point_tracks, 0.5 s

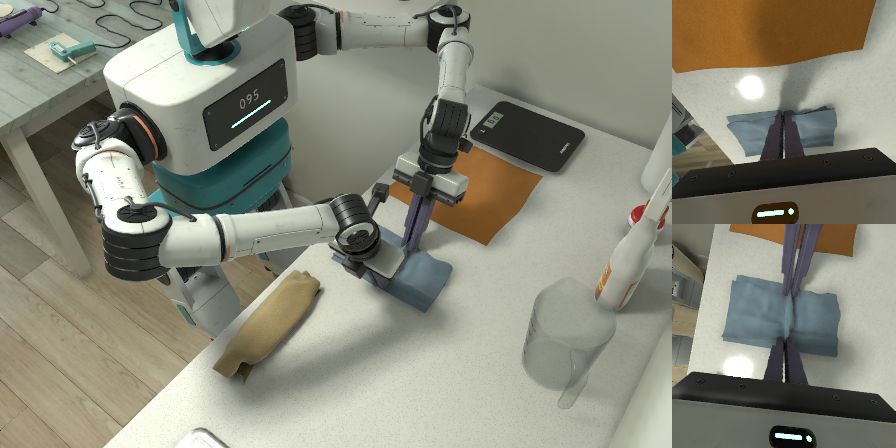R 83 101 1138, 24 42 88, 80 43 -42, 5. L 145 36 1194, -20 84 50, 79 44 -42, 4. Base. Camera 1837, -3 -68 -74
0: (366.9, 253.2, 1.033)
1: (374.2, 274.3, 1.143)
2: (385.1, 280.5, 1.133)
10: (426.3, 187.5, 1.134)
11: (414.9, 244.2, 1.189)
12: (404.3, 238.6, 1.199)
base: (0.000, 0.000, 0.000)

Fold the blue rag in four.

0: (366.9, 236.5, 1.000)
1: (373.9, 260.4, 1.110)
2: (386.2, 267.2, 1.098)
10: (427.9, 170.6, 1.101)
11: (415.9, 229.3, 1.157)
12: (406.9, 224.7, 1.166)
